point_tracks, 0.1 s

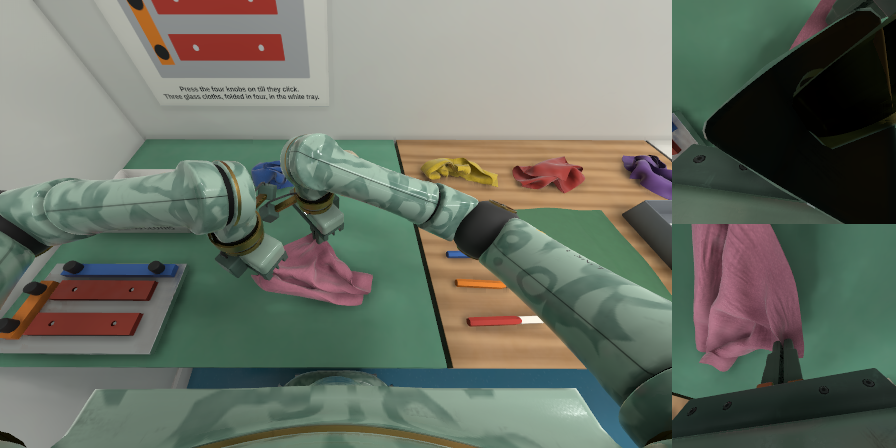R -38 28 503, -1 57 82, -63 -64 44, 3. L -135 89 423, 0 58 82, 86 42 -30, 2. Base. Head 0 55. Camera 1292, 0 -57 -82
0: (314.4, 200.5, 0.405)
1: (320.9, 239.0, 0.498)
2: (314.9, 232.3, 0.508)
10: (241.7, 236.4, 0.325)
11: (268.1, 272.8, 0.420)
12: (259.2, 267.2, 0.426)
base: (0.000, 0.000, 0.000)
head: (-0.001, 0.960)

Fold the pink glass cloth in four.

0: (318.1, 191.6, 0.390)
1: (323.9, 234.0, 0.482)
2: (317.8, 225.7, 0.494)
10: (237.9, 223.4, 0.317)
11: (265.8, 264.3, 0.411)
12: (256.5, 257.1, 0.420)
head: (-0.004, 0.961)
